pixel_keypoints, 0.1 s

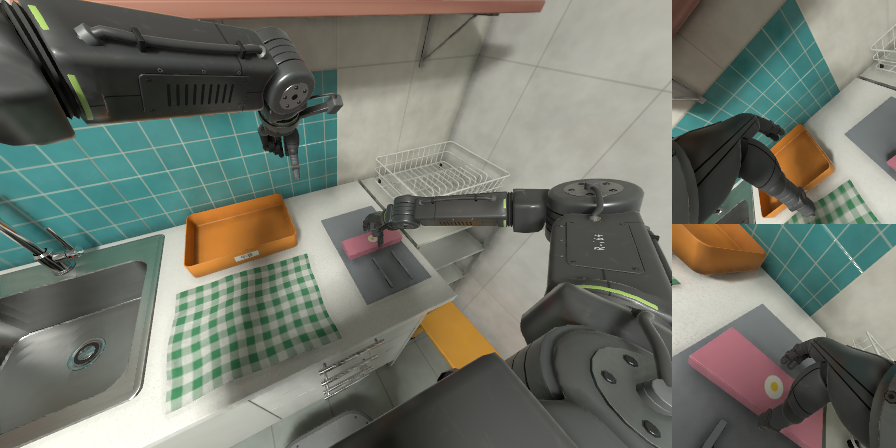R 120 38 725, 0 71 71, -40 -65 65, 68, tips 13 -1 104, 20 79 105, 5 80 105, -8 34 55, -18 33 49. L -97 -129 471, 0 71 70, 39 65 -65, 81, tips 13 11 103, 20 -89 104, 6 -90 105, -8 -34 56, -18 -33 50. Base. Camera 588, 0 -71 -70

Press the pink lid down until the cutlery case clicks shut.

R541473498544531494528501503t500500500i500500500m500499500r500500500l500500501 L443314501460425501448392501t500500500i500500500m500500500r500500500l500500501 B500500500
